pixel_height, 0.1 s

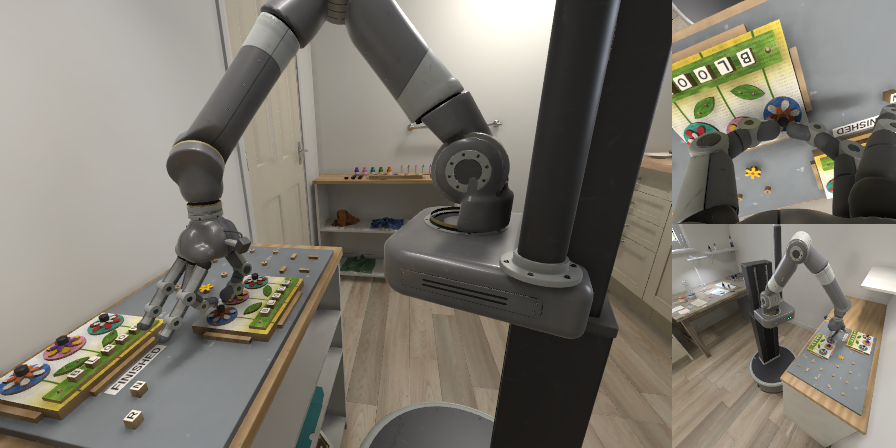R -249 333 530, -2 100 -4, -57 -4 -82, 7, tips 0 -17 159, 30 123 158, 0 13 160, -30 124 157. Base. Camera 401, -2 32 95, 100 5 0

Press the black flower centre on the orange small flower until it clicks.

R219303065500500500493t500504499i500501499m500495500r500500500 B500500500
